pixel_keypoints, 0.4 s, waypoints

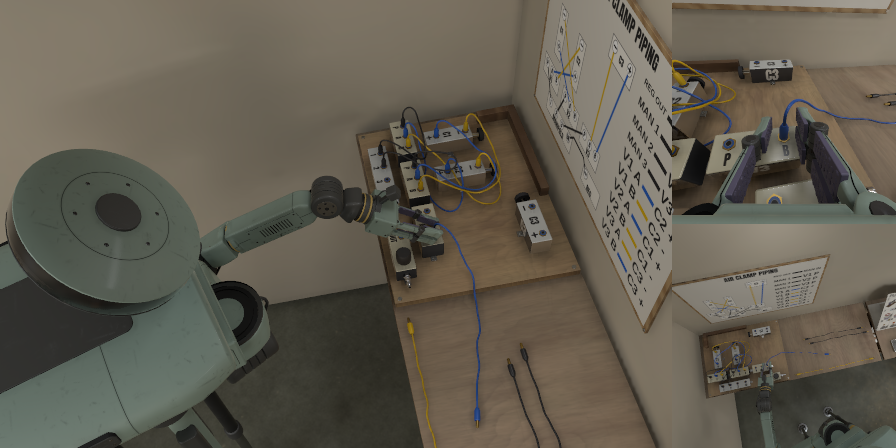R 208 9 1506, 92 27 28, -4 78 -62, 30. Base. Camera 1326, -12 -59 -80

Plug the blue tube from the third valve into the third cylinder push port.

R533479476581488479583514479 B500500500
